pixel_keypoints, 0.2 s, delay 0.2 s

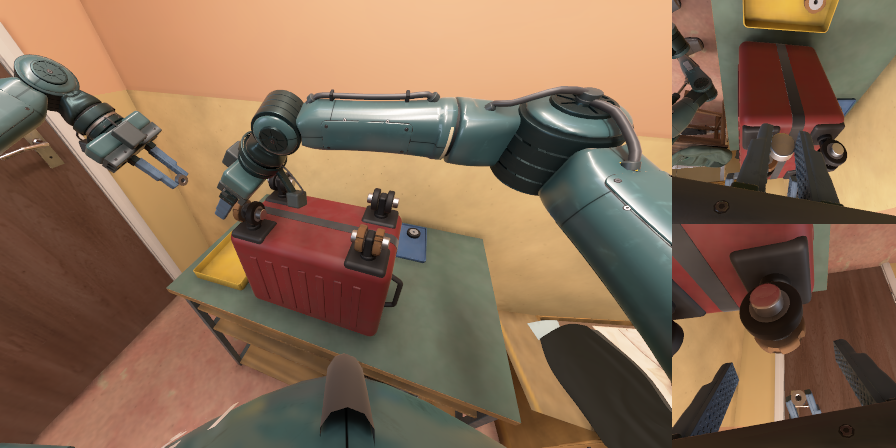R -192 -56 441, -59 35 73, -34 71 -61, 88. L -340 -98 476, 56 59 58, 32 -80 51, 21. Base. Head 2 41. Camera 590, 0 -76 -65

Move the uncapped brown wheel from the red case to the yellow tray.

R427418534417447508393486546 L276360500344425489336435511 B500500500
